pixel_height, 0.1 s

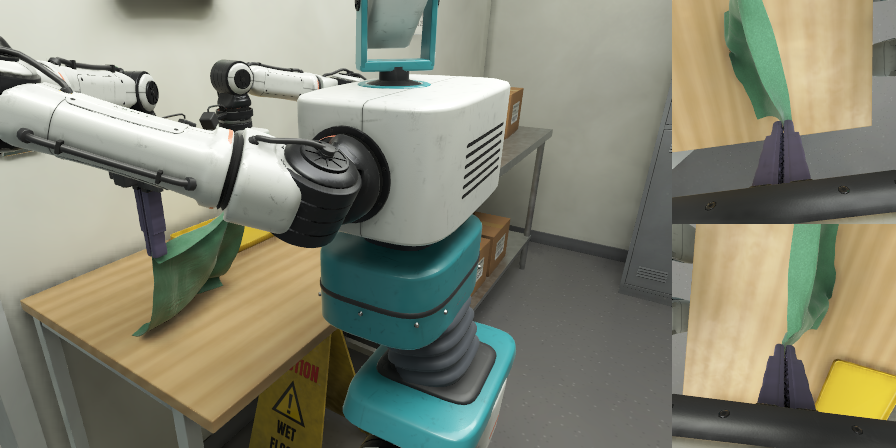R -195 347 924, -1 100 1, -87 -1 49, 2. L -308 349 737, 0 100 0, 82 0 -57, 2. Base. Camera 536, 0 38 92, 100 1 0

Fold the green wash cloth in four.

R251198210499503499498 L164236210500500500499 B500500500
